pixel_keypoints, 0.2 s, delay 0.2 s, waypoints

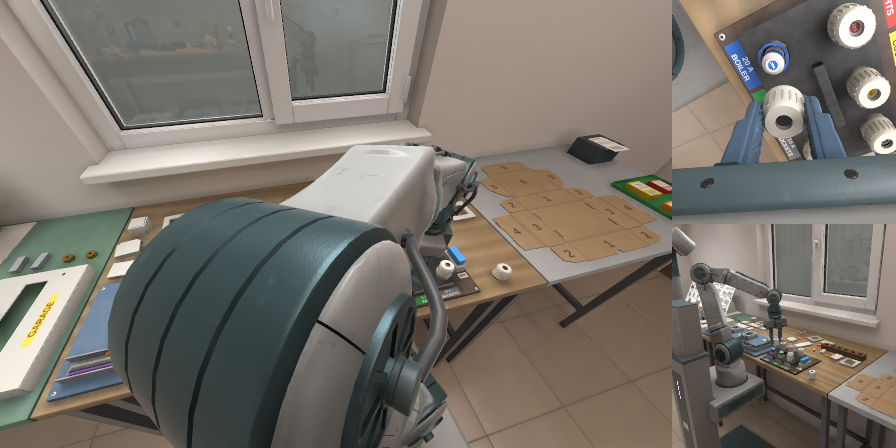R 168 85 536, 0 71 70, 9 -70 71, 32. Base. Camera 550, 0 -71 -70

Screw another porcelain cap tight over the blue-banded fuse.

R586499498576562524568554473
